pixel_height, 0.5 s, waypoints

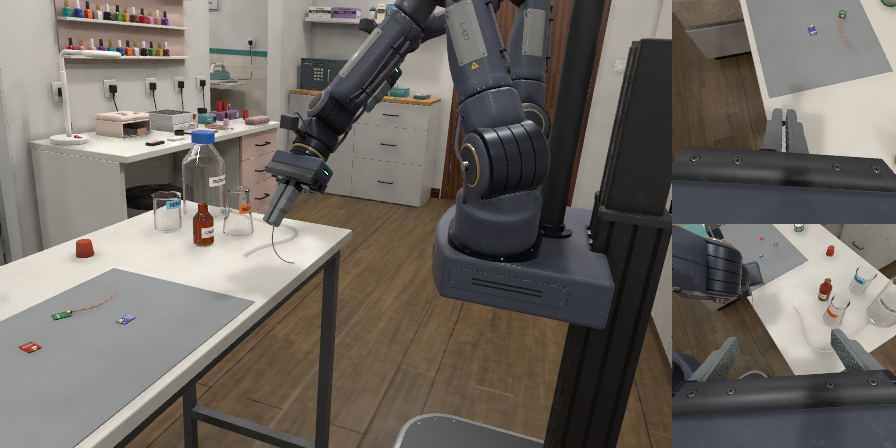R 34 109 1162, -54 67 -51, -65 4 75, 110. L -94 286 892, -41 77 -50, -77 0 64, 4. Camera 412, 2 31 95, 100 -5 0

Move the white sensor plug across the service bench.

R348102303500500500500 L239269049500500500496
